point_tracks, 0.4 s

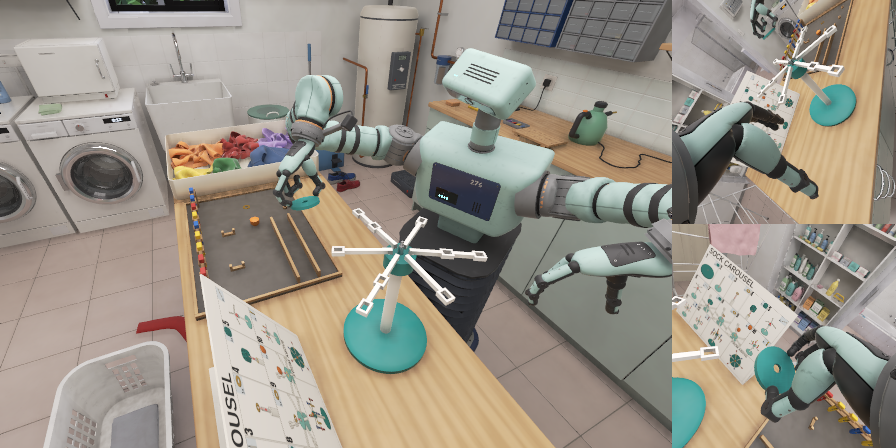R -62 -42 613, 21 91 37, -77 39 -51, 32, tips 13 9 92, 13 70 92, 5 38 53. L 323 105 436, -2 81 59, 97 15 -17, 81, tips 13 10 103, 18 -89 104, 3 -90 105. Base. Camera 647, 2 -80 -60
0: (286.0, 138.4, 0.568)
1: (313.7, 196.3, 0.626)
2: (291.3, 205.9, 0.599)
3: (0.013, 0.009, 0.092)
4: (0.013, 0.070, 0.092)
5: (0.005, 0.038, 0.053)
10: (619.3, 230.2, 0.365)
11: (612.1, 306.7, 0.428)
12: (531.5, 292.7, 0.445)
13: (0.013, 0.010, 0.103)
14: (0.018, -0.089, 0.104)
15: (0.003, -0.090, 0.105)
base: (0.000, 0.000, 0.000)

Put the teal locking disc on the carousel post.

0: (337.5, 146.4, 0.535)
1: (359.0, 208.1, 0.589)
2: (343.6, 215.8, 0.570)
3: (0.013, 0.015, 0.092)
4: (0.014, 0.063, 0.091)
10: (619.7, 230.4, 0.365)
11: (612.4, 306.9, 0.428)
12: (531.7, 292.9, 0.445)
